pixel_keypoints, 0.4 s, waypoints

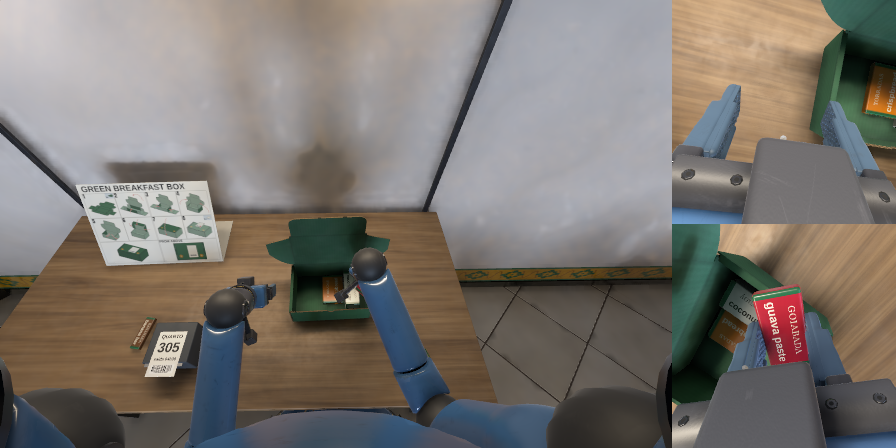R 94 175 798, 10 39 92, 74 59 -33, 39. L -216 182 745, -3 9 100, 100 -6 3, 78. Base. Camera 880, 0 -62 -79

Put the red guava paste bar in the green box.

R495572517494583506501585527 L407608502439596501403599501 B500500500
